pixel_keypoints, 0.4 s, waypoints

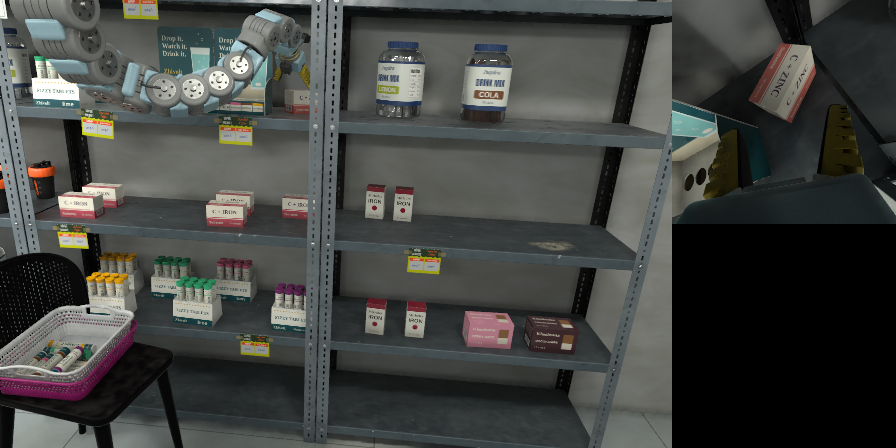R -136 -473 1647, 6 40 91, 93 30 -20, 92. Base. Camera 1473, 4 -95 -32

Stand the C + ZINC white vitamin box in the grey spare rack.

R454260550455286552479301537 B500500500
